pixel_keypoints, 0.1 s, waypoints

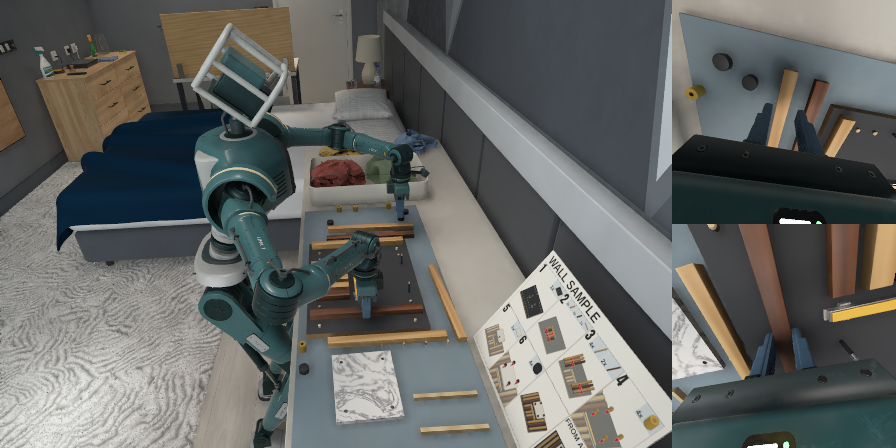R 80 227 1163, 6 85 53, -3 -53 85, 23. L 220 -45 1515, 5 85 53, 0 53 -85, 32. Base. Camera 858, -5 -85 -53

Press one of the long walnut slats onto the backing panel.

R528571498530634495528614501 L563433500563485500561474500 B500500500
